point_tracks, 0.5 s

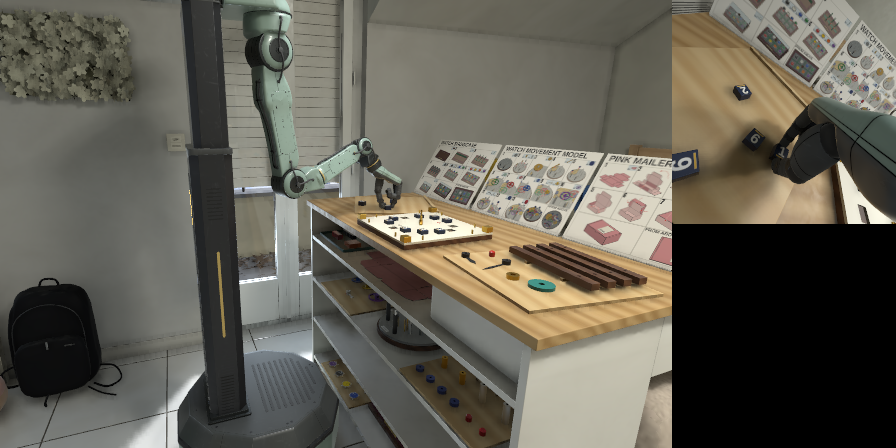R 210 -80 1653, -1 97 26, 97 -5 22, 9, tips 20 36 148, 21 77 150, 8 52 87, -14 49 77. Base. Camera 371, 0 -97 -25
0: (387.7, 173.8, 1.622)
1: (383.2, 203.4, 1.650)
2: (389.9, 203.1, 1.656)
3: (0.020, 0.036, 0.148)
4: (0.021, 0.077, 0.150)
5: (0.008, 0.052, 0.087)
6: (-0.014, 0.049, 0.077)
base: (0.000, 0.000, 0.000)

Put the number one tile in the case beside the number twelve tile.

0: (391.5, 164.7, 1.594)
1: (387.9, 194.9, 1.622)
2: (392.6, 194.7, 1.626)
3: (0.021, 0.048, 0.145)
4: (0.023, 0.064, 0.147)
5: (0.008, 0.052, 0.081)
6: (-0.014, 0.049, 0.072)
